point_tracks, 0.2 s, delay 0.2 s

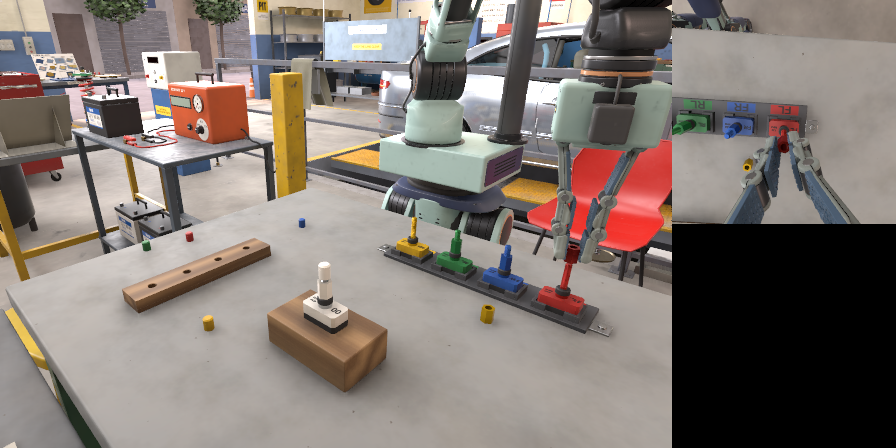R 285 21 501, 1 92 40, 91 16 -38, 13. Base. Camera 1201, -1 -92 -39
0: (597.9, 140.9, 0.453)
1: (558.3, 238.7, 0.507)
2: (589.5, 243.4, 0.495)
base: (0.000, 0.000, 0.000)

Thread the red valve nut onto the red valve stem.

0: (596.7, 144.9, 0.455)
1: (563.3, 242.8, 0.506)
2: (582.5, 245.8, 0.499)
